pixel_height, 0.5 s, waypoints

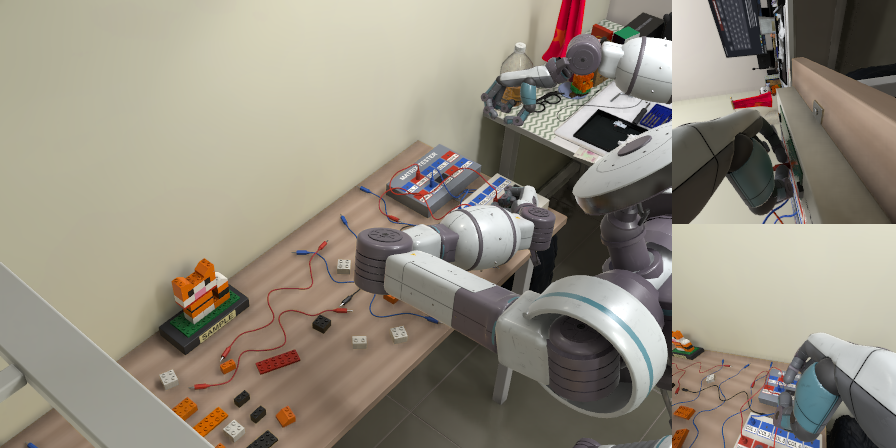R 385 1287 1745, -38 82 -43, -75 0 66, 6, tips 24 39 133, 26 77 135, 9 54 92. L 391 1507 1698, -63 45 63, -68 8 -73, 0, tips 24 -44 133, 29 -70 137, 9 -56 78. Camera 1560, -1 68 73, 100 1 0

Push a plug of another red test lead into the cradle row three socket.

R498121272500500500499t499500500i500500500m500501500 L493200053500500500508t500506499i498492499m500500508
